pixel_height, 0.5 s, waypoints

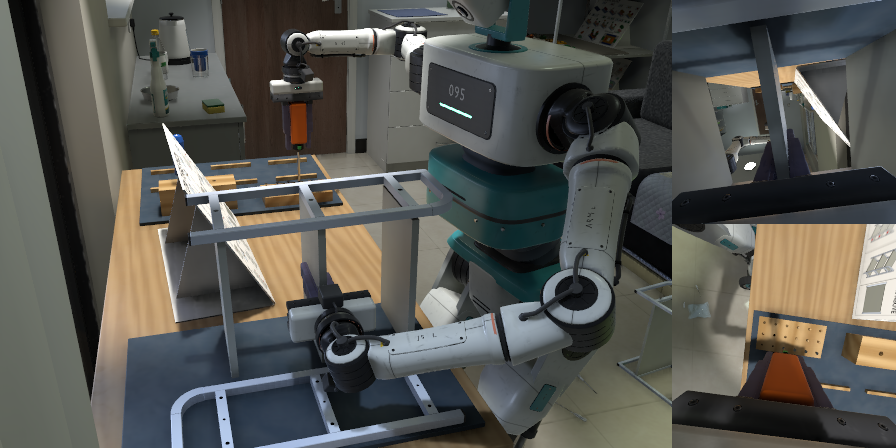R -98 523 1589, 1 100 -2, -97 0 -25, 42. L -40 536 939, -24 0 97, -97 2 -24, 12. Base. Camera 675, 0 43 90, 100 0 0

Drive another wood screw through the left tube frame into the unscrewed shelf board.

R297140160500500500490 L311269141499500501489 B500500500
